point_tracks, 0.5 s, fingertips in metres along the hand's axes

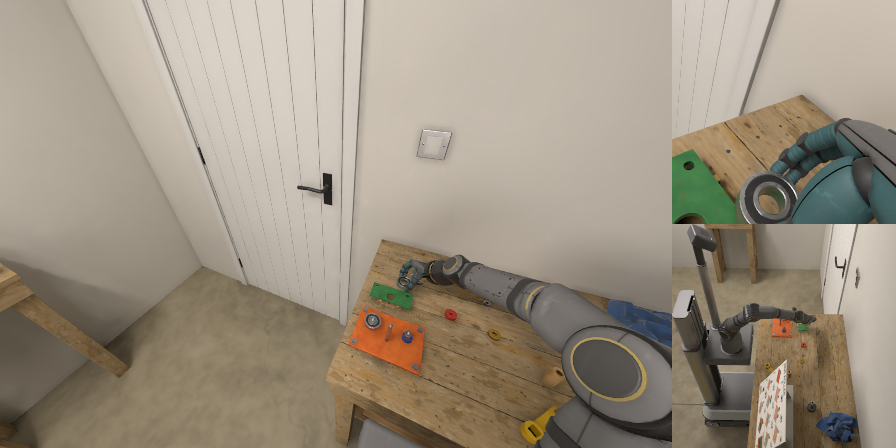R 222 183 723, -37 73 57, 5 -60 80, 40, tips 13 11 104, 20 63 105, 5 64 105. Base. Camera 644, 0 -80 -60
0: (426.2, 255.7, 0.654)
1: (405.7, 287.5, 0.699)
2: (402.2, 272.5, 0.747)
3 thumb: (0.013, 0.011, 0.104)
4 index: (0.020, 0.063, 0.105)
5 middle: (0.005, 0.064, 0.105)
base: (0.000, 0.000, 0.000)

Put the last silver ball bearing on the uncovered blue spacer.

0: (431.6, 270.8, 0.591)
1: (412.2, 306.5, 0.631)
2: (404.3, 293.2, 0.666)
3 thumb: (0.014, 0.033, 0.100)
4 index: (0.018, 0.053, 0.103)
5 middle: (0.005, 0.053, 0.102)
